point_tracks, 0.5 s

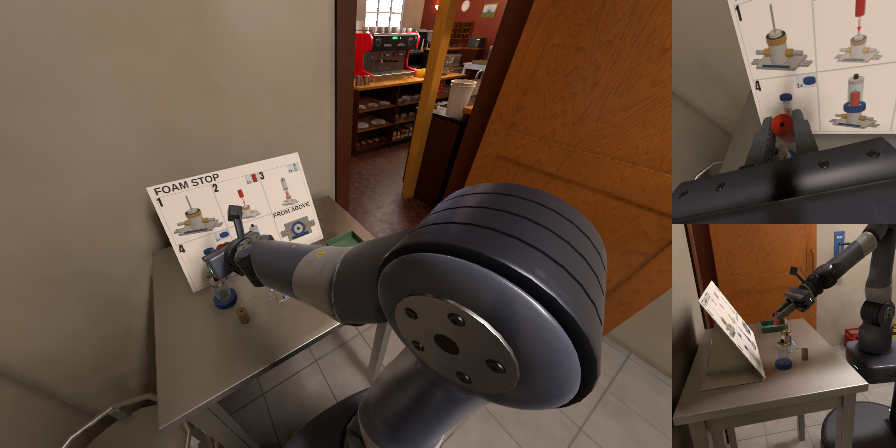R -269 61 576, -66 0 75, 67 -46 58, 23. Camera 580, 0 -78 -63
0: (239.3, 253.6, 0.486)
1: (212.3, 253.9, 0.564)
2: (229.3, 244.4, 0.589)

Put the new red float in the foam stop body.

0: (266.2, 238.8, 0.487)
1: (241.1, 245.1, 0.572)
2: (248.4, 240.5, 0.585)
